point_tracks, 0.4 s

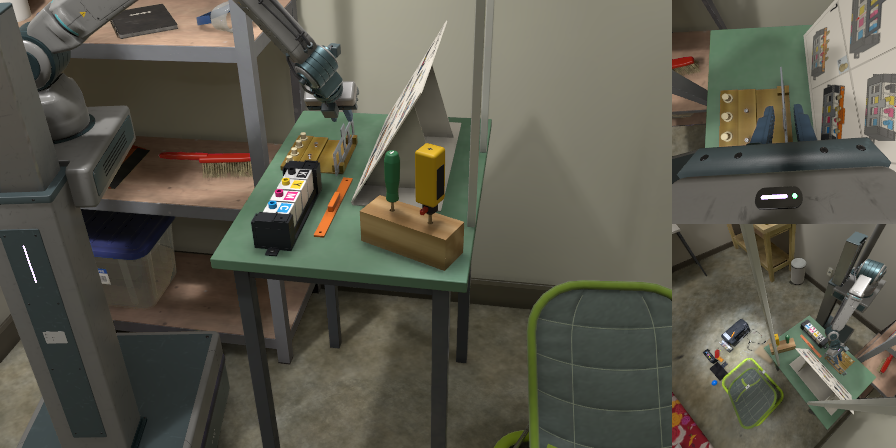R 13 -249 1752, 24 32 92, 97 3 -26, 26. Base. Camera 856, -6 -84 -54
0: (327.9, 89.7, 1.641)
1: (331.0, 114.7, 1.757)
2: (350.3, 114.6, 1.746)
base: (0.000, 0.000, 0.000)

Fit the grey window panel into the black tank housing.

0: (328.6, 99.9, 1.654)
1: (331.7, 124.2, 1.770)
2: (350.8, 124.1, 1.758)
